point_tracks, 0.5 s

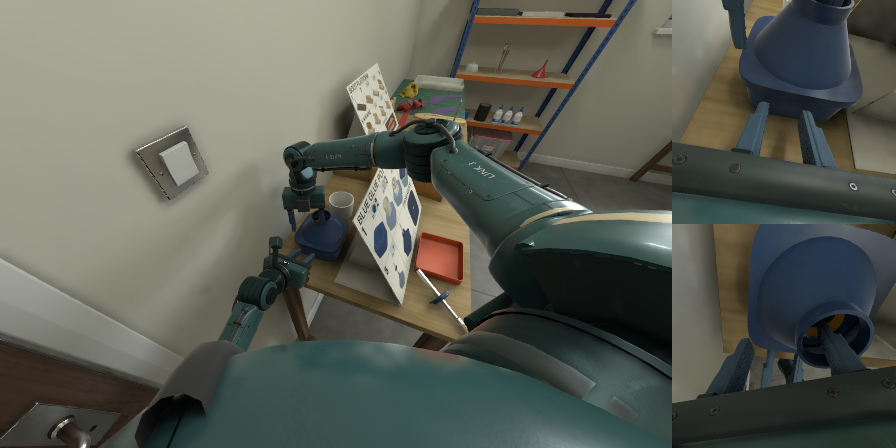R -83 6 662, 2 81 58, 100 -4 2, 70. L -92 91 650, 33 -24 91, 92 28 -26, 34. Base. Head -27 46. Camera 1428, 0 -70 -72
0: (302.6, 188.5, 0.592)
1: (291.6, 225.8, 0.661)
2: (322.2, 224.6, 0.663)
10: (280.6, 272.8, 0.540)
11: (311.7, 257.4, 0.643)
12: (295.3, 251.5, 0.657)
base: (0.000, 0.000, 0.000)
head: (-0.471, 0.802)

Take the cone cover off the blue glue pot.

0: (303.6, 190.7, 0.597)
1: (292.0, 227.3, 0.666)
2: (322.3, 226.3, 0.668)
10: (282.8, 267.0, 0.548)
11: (313.2, 252.7, 0.651)
12: (296.9, 247.0, 0.664)
head: (-0.469, 0.801)
